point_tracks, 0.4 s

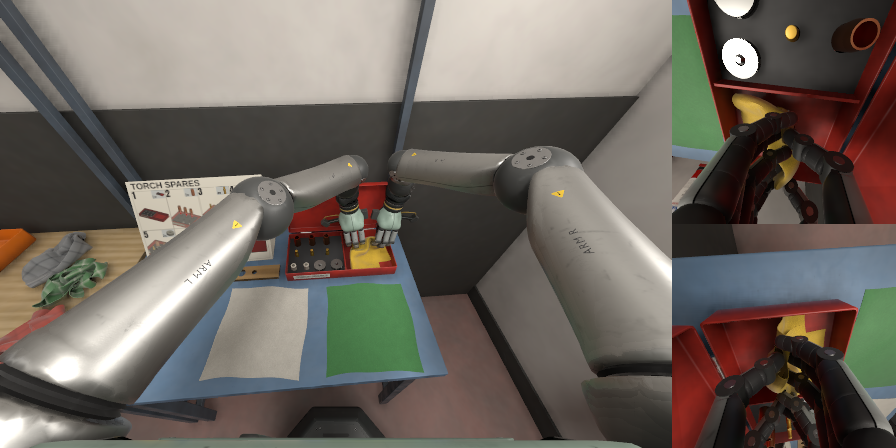R 151 62 786, -16 77 62, 9 64 -76, 1, tips 0 -8 145, 23 -1 145, 0 10 148, -23 1 146. L 67 63 781, 17 75 64, -8 -64 76, 0, tips 0 8 144, 23 6 144, 0 -9 148, -23 4 144. Base. Head 0 45. Camera 672, 0 -70 -71
0: (388.5, 213.4, 0.711)
1: (377.4, 238.5, 0.794)
2: (378.8, 242.6, 0.778)
3: (0.000, -0.008, 0.145)
4: (0.023, -0.001, 0.145)
5: (0.000, 0.010, 0.148)
6: (-0.023, 0.001, 0.146)
10: (349.7, 214.5, 0.704)
11: (353.8, 239.0, 0.789)
12: (354.7, 243.0, 0.774)
13: (0.000, 0.008, 0.144)
14: (0.023, 0.006, 0.144)
15: (0.000, -0.009, 0.148)
16: (-0.023, 0.004, 0.144)
base: (0.000, 0.000, 0.000)
head: (0.000, 0.785)

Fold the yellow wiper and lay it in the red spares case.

0: (387.2, 213.8, 0.727)
1: (376.2, 237.3, 0.814)
2: (377.5, 241.4, 0.799)
3: (0.000, 0.003, 0.139)
5: (0.000, -0.001, 0.144)
6: (-0.023, -0.004, 0.144)
10: (349.5, 214.8, 0.719)
11: (353.4, 237.7, 0.808)
12: (354.2, 241.8, 0.793)
13: (0.000, 0.000, 0.140)
15: (0.000, 0.001, 0.144)
